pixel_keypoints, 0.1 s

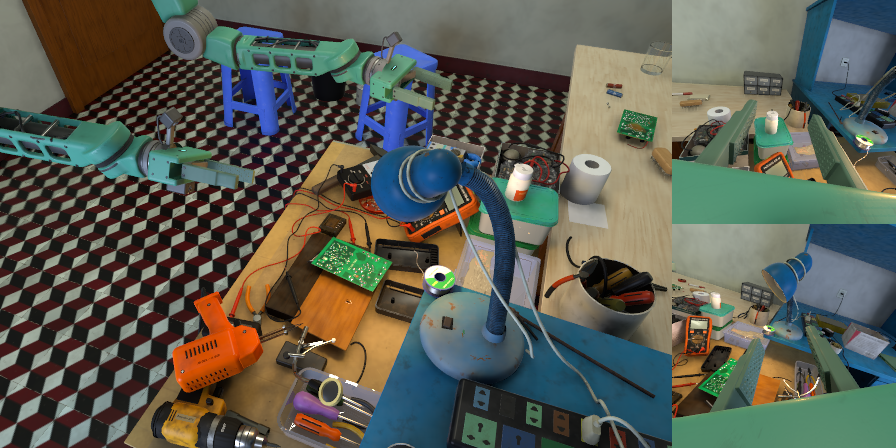R -151 -73 761, 96 22 -17, -22 22 -95, 55. L 217 -269 964, 81 43 -39, -58 65 -49, 68. Base. Camera 831, 0 -71 -70

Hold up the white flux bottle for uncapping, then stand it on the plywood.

R345403508419412518406420519 L576289498610348515632319512 B500500500
